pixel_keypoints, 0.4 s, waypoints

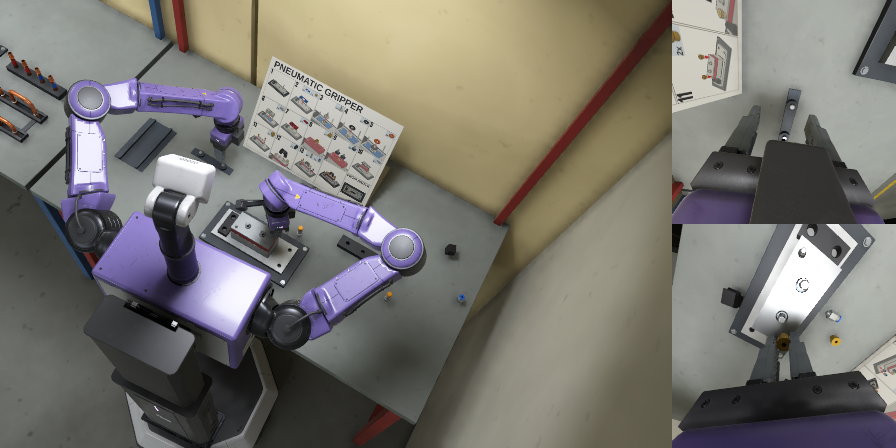R -164 14 1587, -13 45 88, -24 -88 42, 19. L -312 -214 1718, -14 45 88, -49 75 -45, 65. Base. Camera 1547, 13 -45 -88

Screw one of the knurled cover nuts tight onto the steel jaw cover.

R439475500436510502441503498 L391351500 B500500500
